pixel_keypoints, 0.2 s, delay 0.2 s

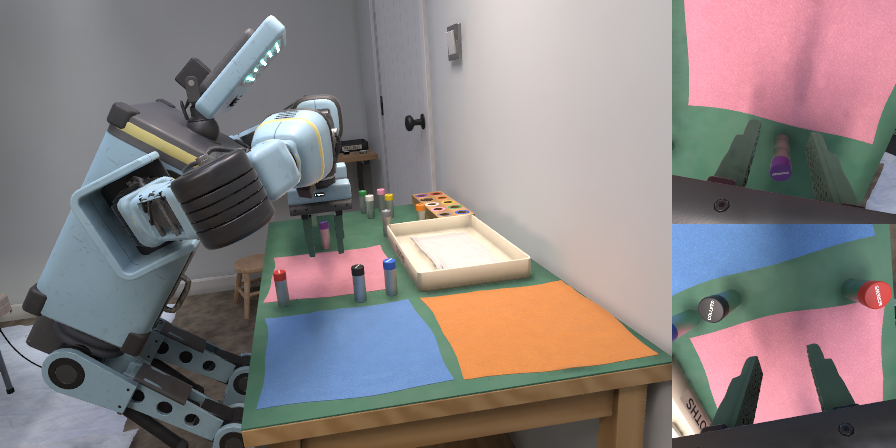R -18 44 907, 11 96 27, -99 12 -1, 42. L -22 -11 1107, 11 95 28, -99 11 -1, 42. Base. Camera 1178, -11 -96 -27

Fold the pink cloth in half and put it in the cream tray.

R483454505 L484424504
